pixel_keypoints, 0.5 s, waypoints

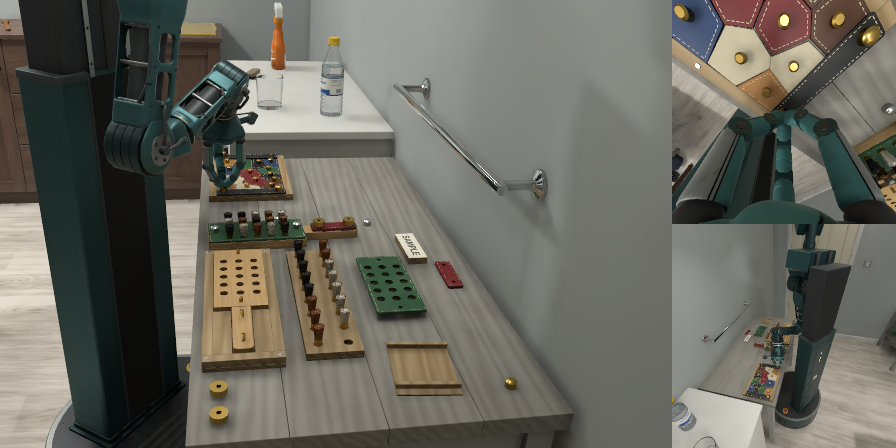R -244 -96 1403, -4 90 43, 38 41 -83, 0, tips 0 -8 153, 6 4 153, -7 4 153. Base. Camera 576, 5 -90 -43

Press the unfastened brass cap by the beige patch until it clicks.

R386362506386439506389444506t500507497i490494495m509495496 B500500500
